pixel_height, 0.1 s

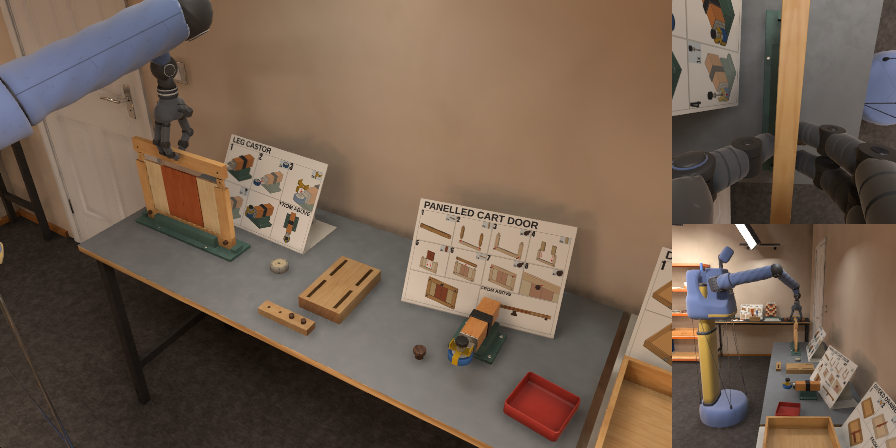R -512 787 1642, -2 100 -3, -55 -4 -84, 14, tips 0 -18 176, 15 19 178, -15 18 178. Base. Camera 1101, -1 54 84, 100 2 0

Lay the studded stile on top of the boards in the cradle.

R176152309500500500486t500520490i500482493m500483493 B500500500
